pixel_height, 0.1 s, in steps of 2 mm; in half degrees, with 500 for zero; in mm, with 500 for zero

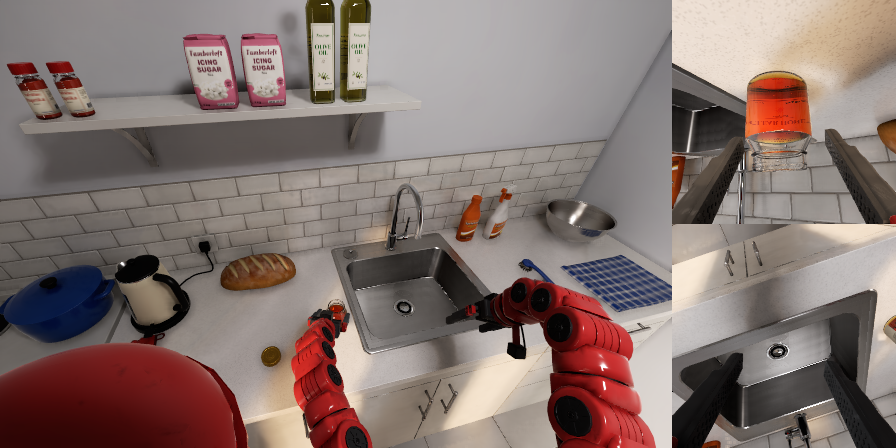R 336 629 430, -18 90 39, -97 -24 11, 80. L -9 751 550, 17 60 78, -98 3 19, 80. Camera 1736, 0 58 81, 100 0 0

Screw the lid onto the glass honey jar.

R454321548510495500500 L329315499495497497501
